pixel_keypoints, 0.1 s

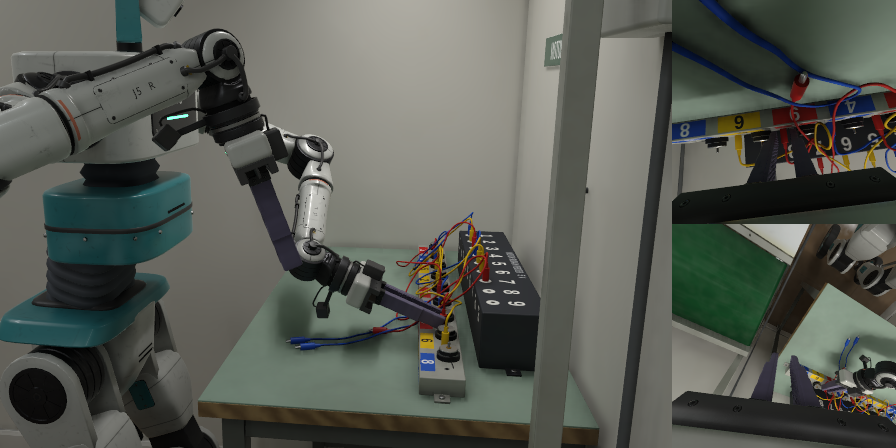R -61 41 808, 33 90 29, -22 -22 95, 22. L 183 171 1143, 91 41 -2, 12 -22 97, 22. Base. Camera 1251, 1 -97 -22

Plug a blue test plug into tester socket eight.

R418417500 L535594500594628500595640500 B500500500
